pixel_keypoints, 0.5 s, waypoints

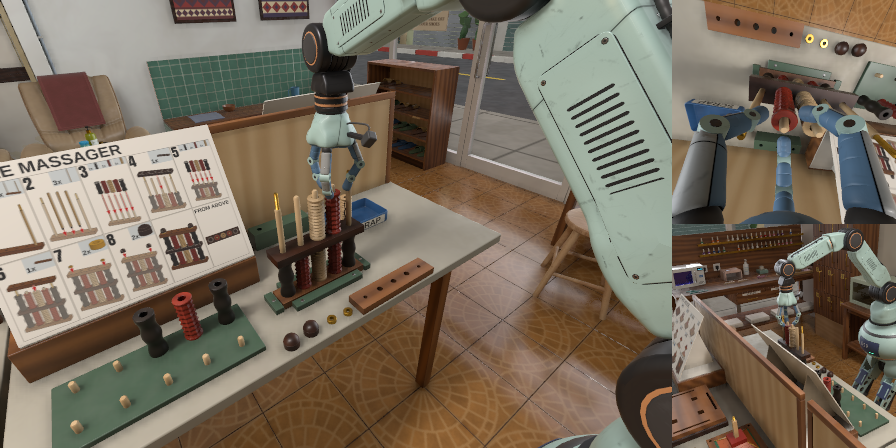R -6 -77 697, 1 86 52, -96 16 -24, 40, tips 0 -28 147, 24 14 146, -24 14 146. Base. Camera 1360, -2 -85 -53

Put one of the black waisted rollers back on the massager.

R478304407494402415467407413t500500500i499499500m500499500 B500500500
